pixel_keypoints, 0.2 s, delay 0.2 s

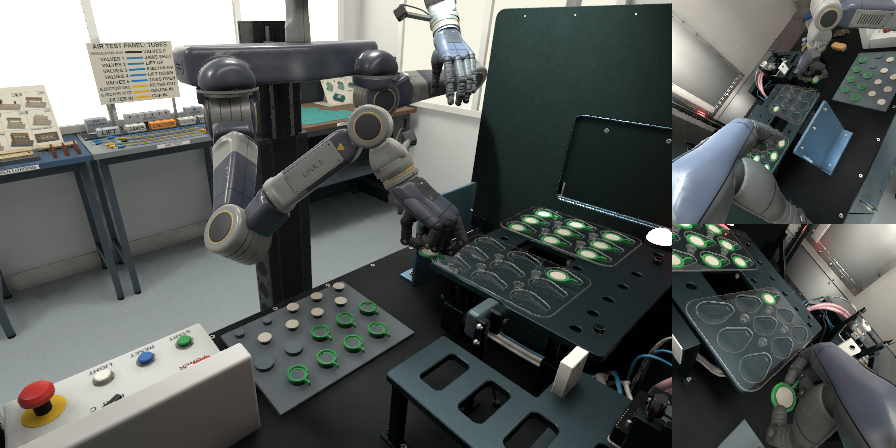R 160 51 696, 0 90 45, 86 23 -45, 17, tips 17 24 107, 17 68 108, 6 44 63, -10 42 57, -22 42 51. L 245 -295 931, 1 90 44, -16 -44 88, 96, tips 15 12 123, 21 -106 124, 4 -106 125, -13 -107 122, -28 -104 102. Base. Camera 1323, 0 -90 -44

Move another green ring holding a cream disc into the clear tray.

R667458461648555458661561468t501507497i501493497m500500500r500500500l500500500 L611221500596301500616313500 B500500500
